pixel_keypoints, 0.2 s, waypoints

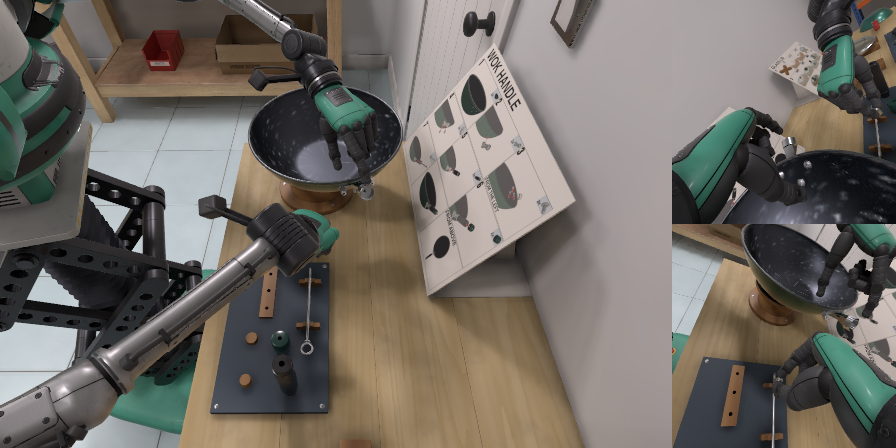R -68 55 645, -18 60 78, 36 -70 62, 0, tips 15 36 124, 16 56 125, 7 45 63, -10 43 56, -22 42 51. L 25 -93 677, 22 85 48, -48 -34 81, 56, tips 15 2 124, 15 -95 125, 6 -43 74, -10 -41 66, -22 -39 59. Base. Camera 646, -1 -62 -78

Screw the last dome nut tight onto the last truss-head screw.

R486474508461545503466533504t501512496i502489496m500500500r500500500l501499501 L500311506505410500525423504t500500500i501500500m500500500r500500500l500500500 B500500500
